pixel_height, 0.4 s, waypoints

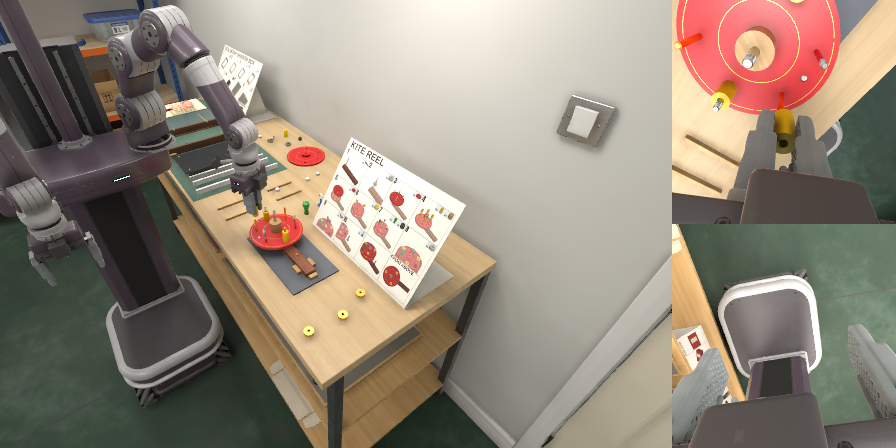R -630 656 617, 0 100 0, -81 0 -59, 94. L -228 621 826, 1 100 -1, -45 0 -90, 16. Base. Camera 755, 0 64 77, 100 0 0

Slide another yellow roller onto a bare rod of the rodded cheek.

R076269100 L252209121500501500484
